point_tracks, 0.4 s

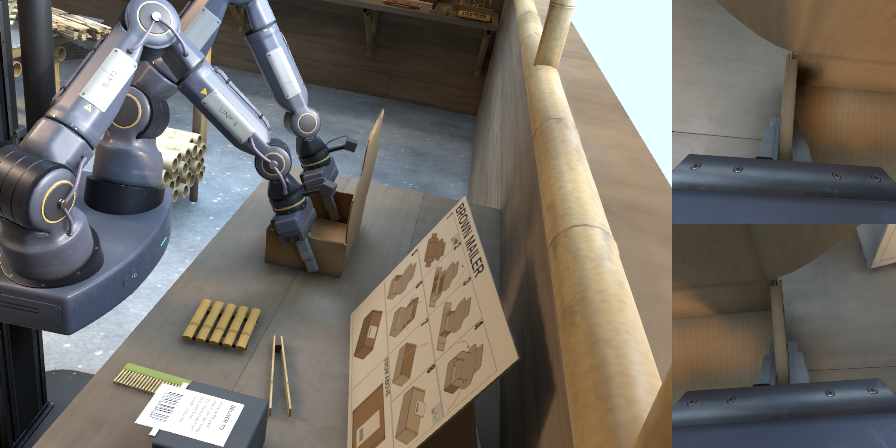R -45 77 1316, 32 89 34, -19 41 -89, 9. L -2 -24 1524, 32 88 35, -20 42 -88, 9. Base. Camera 691, 13 -88 -45
0: (291.0, 207.9, 1.276)
1: (313.5, 259.0, 1.329)
2: (310.1, 265.9, 1.303)
10: (316.8, 164.3, 1.482)
11: (332.9, 215.0, 1.511)
12: (335.5, 209.7, 1.537)
base: (0.000, 0.000, 0.000)

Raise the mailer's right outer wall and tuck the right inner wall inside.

0: (290.5, 208.6, 1.279)
1: (315.8, 256.0, 1.347)
2: (308.1, 270.9, 1.288)
10: (316.8, 164.3, 1.482)
11: (331.2, 218.3, 1.495)
12: (337.0, 206.6, 1.553)
